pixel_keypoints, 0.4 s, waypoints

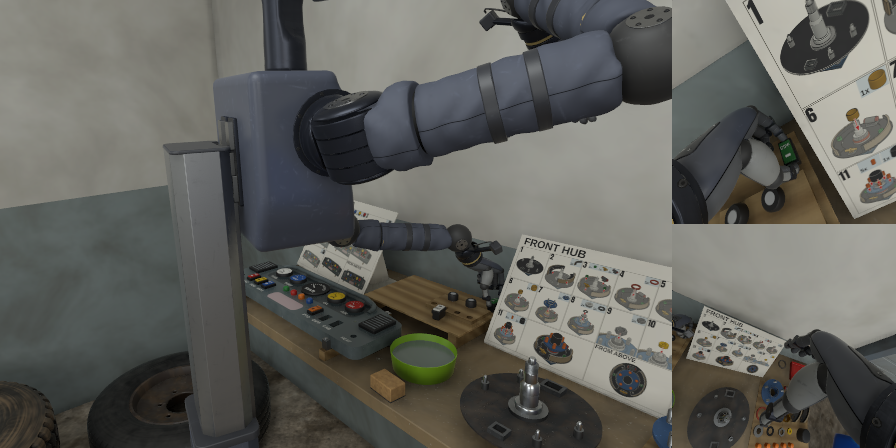R 388 -189 842, 3 96 27, 91 -13 39, 96, tips 15 -12 123, 21 106 124, 4 106 125, -13 107 122, -28 104 102. L 439 209 1313, 15 98 11, -79 18 -59, 22, tips 15 -20 124, 15 -71 125, 6 -44 67, -10 -40 59, -21 -40 53. Base. Camera 1492, -3 -96 -27

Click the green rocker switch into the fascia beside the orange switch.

R723233500 L646525490648591493654587487t502478495i503521494m500500497r500499499l500499498 B500500500
